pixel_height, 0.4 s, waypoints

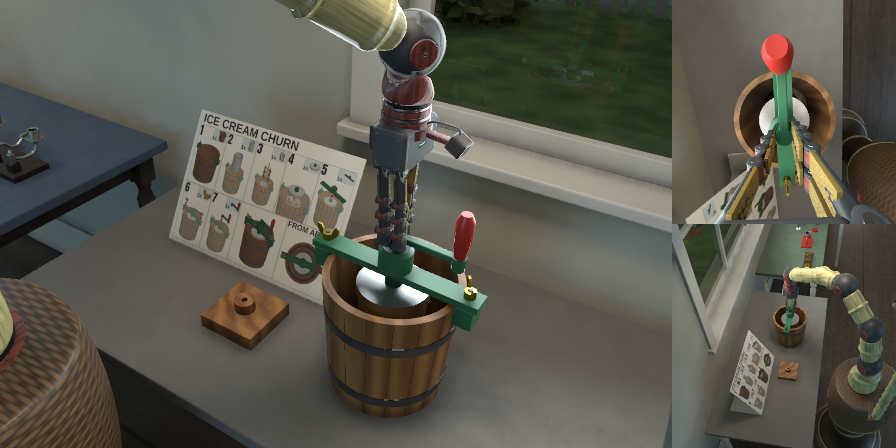R 102 505 727, 2 100 0, -57 1 -82, 24. Base. Camera 809, 1 56 83, 100 -2 0

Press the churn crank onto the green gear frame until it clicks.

R397228307500500501476 B500500500
